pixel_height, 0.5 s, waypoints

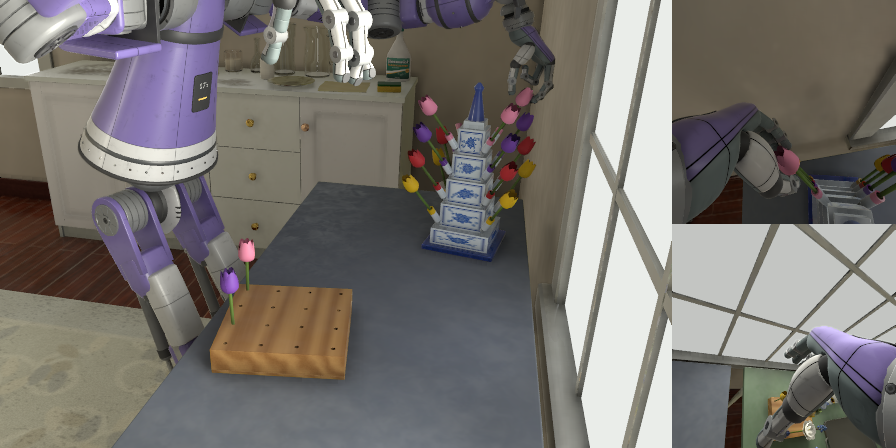R -20 96 594, 0 100 0, 73 0 -68, 96, tips 15 -12 123, 21 106 124, 4 106 125, -13 107 122. L 404 288 1361, -30 93 -21, -95 -31 -2, 36, tips 15 -21 124, 24 -72 125, 7 -73 125, -10 -40 66. Base. Camera 622, 0 40 92, 100 -1 0

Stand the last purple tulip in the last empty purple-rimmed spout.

L529073375500500500501t500501500i500500500m500500500r500500500 B500500500
